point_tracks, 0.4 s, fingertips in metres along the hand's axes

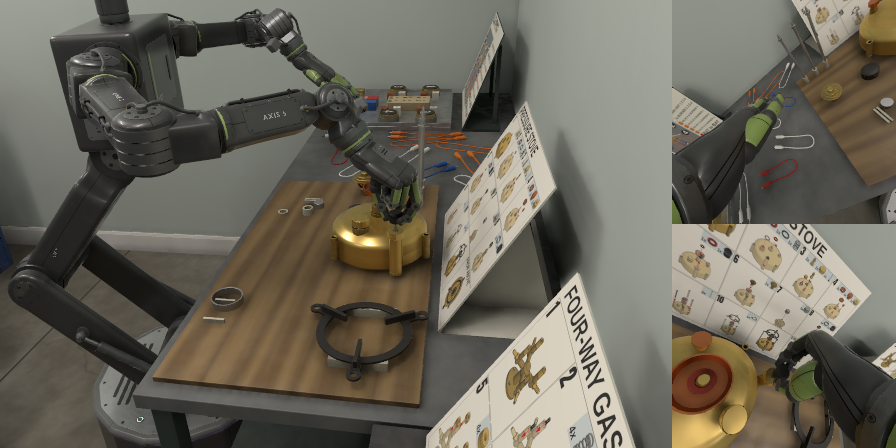R 104 -16 1018, 6 88 46, 93 11 -34, 13, tips 14 32 124, 23 61 125, 5 60 125, -10 43 56, -22 42 51. L -42 -295 1466, 1 88 47, -98 -8 17, 29, tips 55 -104 74, 27 -143 97, 5 -153 102, -17 -145 97, -40 -123 85. Base. Camera 601, -5 -88 -46
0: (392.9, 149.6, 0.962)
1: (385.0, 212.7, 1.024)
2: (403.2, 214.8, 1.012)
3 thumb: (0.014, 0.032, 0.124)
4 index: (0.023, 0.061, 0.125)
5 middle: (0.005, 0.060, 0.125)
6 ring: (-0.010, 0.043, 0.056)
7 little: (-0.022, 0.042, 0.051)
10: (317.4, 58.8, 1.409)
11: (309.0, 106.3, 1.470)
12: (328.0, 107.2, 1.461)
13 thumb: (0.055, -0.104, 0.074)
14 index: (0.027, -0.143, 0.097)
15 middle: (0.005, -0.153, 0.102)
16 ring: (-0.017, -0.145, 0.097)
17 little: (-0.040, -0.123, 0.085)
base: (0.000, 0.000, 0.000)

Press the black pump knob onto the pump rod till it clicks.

0: (391.9, 152.5, 0.964)
1: (382.5, 215.2, 1.026)
2: (403.5, 217.6, 1.013)
3 thumb: (0.014, 0.028, 0.124)
4 index: (0.023, 0.064, 0.125)
5 middle: (0.005, 0.063, 0.125)
6 ring: (-0.011, 0.043, 0.055)
10: (317.3, 58.7, 1.409)
11: (309.0, 106.3, 1.470)
12: (327.9, 107.2, 1.462)
